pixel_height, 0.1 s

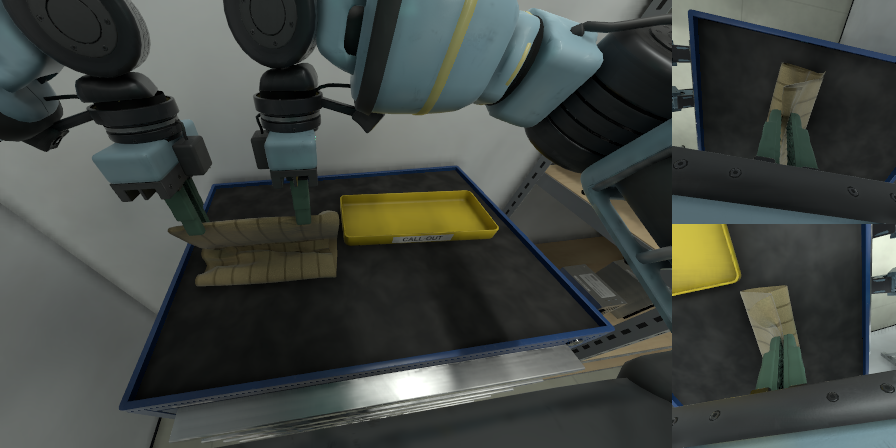R -47 220 236, 1 99 -12, 11 -12 -99, 2. L -195 223 221, 1 99 -10, -11 10 99, 9. Base. Camera 354, 0 72 70, 100 0 0

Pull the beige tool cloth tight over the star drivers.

R304242121495500499502 L189253118495500499499
